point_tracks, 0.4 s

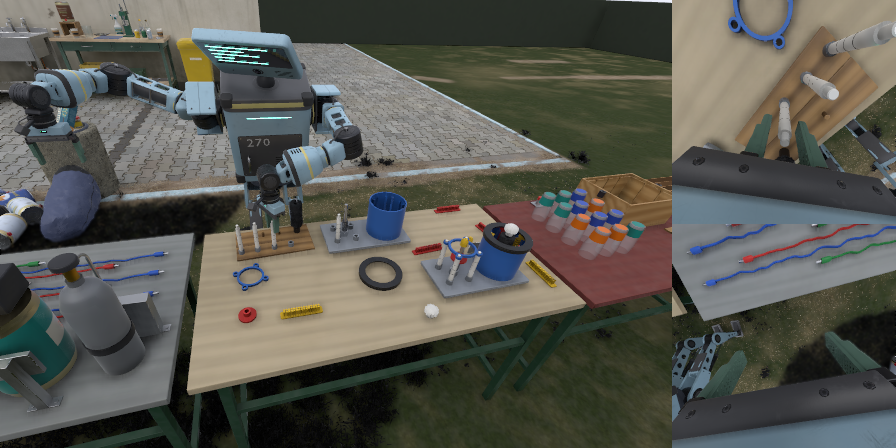R -936 -221 1076, -5 80 59, -97 10 -21, 110. L -236 11 1175, -4 80 60, -67 -46 57, 34. Base. Camera 833, 4 -80 -59
0: (44.1, 123.9, 1.005)
1: (83.4, 157.5, 1.090)
2: (39.5, 159.8, 1.062)
10: (269.4, 198.7, 1.103)
11: (268.0, 222.6, 1.191)
12: (276.0, 229.4, 1.160)
base: (0.000, 0.000, 0.000)

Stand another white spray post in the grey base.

0: (44.1, 123.9, 1.005)
1: (83.4, 157.5, 1.090)
2: (39.5, 159.7, 1.062)
10: (269.6, 198.8, 1.105)
11: (269.7, 224.3, 1.184)
12: (274.2, 228.0, 1.167)
